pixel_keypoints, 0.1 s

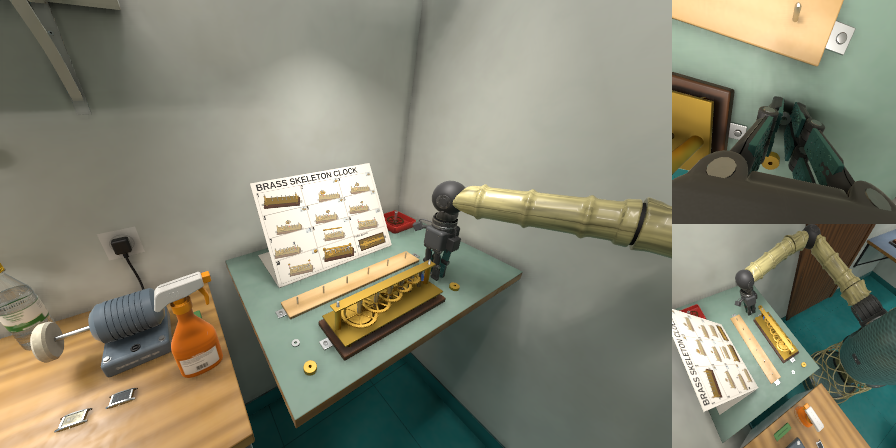R 293 137 783, 0 89 46, 85 -24 47, 13. Base. Camera 1349, 0 -89 -46

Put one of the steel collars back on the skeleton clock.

R604514498594568501599563496 B500500500
